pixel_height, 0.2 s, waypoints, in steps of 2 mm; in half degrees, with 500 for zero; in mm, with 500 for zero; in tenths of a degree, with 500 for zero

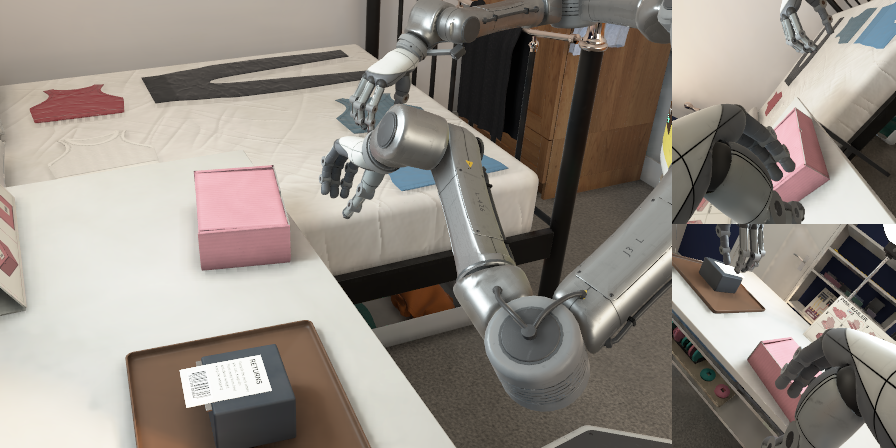R 94 605 1419, -16 98 -14, -74 -21 -64, 50, tips 13 18 134, 25 84 136, 6 83 135, -11 85 131. L 21 594 1081, -32 94 13, 29 23 -93, 30, tips 15 -27 135, 25 -74 135, 6 -74 135, -11 -74 131. Base. Camera 1578, 0 51 86, 100 -1 0

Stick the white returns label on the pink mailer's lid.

R379123486501500499499t500500500i500500500m500500500r500500500 L344199492502499499501t500501500i500499500m500499500r500500500 B464628412
